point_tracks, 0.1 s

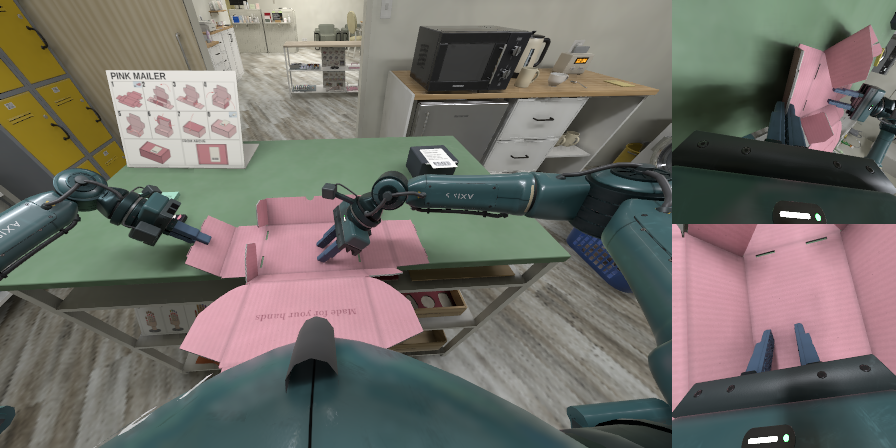R -30 60 517, -62 59 51, -10 -71 70, 30. L -300 37 506, 71 46 53, 70 -54 -48, 2. Base. Head -4 45. Camera 1288, 0 -70 -71
0: (357.1, 218.0, 0.456)
1: (322.7, 258.1, 0.500)
2: (321.4, 240.9, 0.535)
10: (140.0, 213.6, 0.442)
11: (204.4, 236.7, 0.501)
12: (200.4, 241.6, 0.511)
base: (0.000, 0.000, 0.000)
head: (-0.074, 0.792)

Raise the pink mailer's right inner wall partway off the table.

0: (356.0, 221.9, 0.464)
1: (322.9, 261.3, 0.509)
2: (321.8, 244.2, 0.544)
10: (139.8, 212.3, 0.441)
11: (203.9, 236.3, 0.501)
12: (200.1, 240.7, 0.511)
